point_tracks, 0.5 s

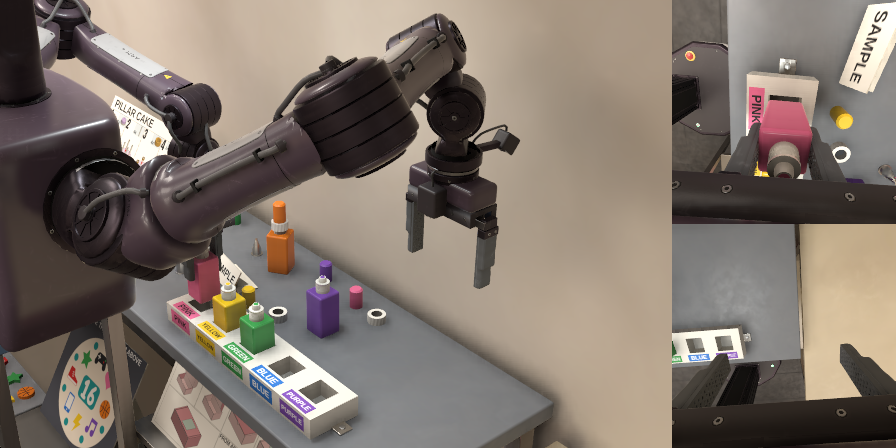R 144 45 1242, 0 89 46, 63 35 -69, 110. L -225 74 1628, 0 89 46, 78 -29 56, 41. Base. Camera 920, 0 -89 -46
0: (451.7, 173.2, 1.187)
1: (412.2, 239.6, 1.287)
2: (483.9, 278.0, 1.197)
10: (196.8, 203.3, 1.573)
11: (217.1, 261.2, 1.645)
12: (186.1, 272.7, 1.611)
base: (0.000, 0.000, 0.000)

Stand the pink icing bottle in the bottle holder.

10: (198.1, 216.4, 1.584)
11: (217.0, 273.8, 1.655)
12: (188.7, 284.6, 1.624)
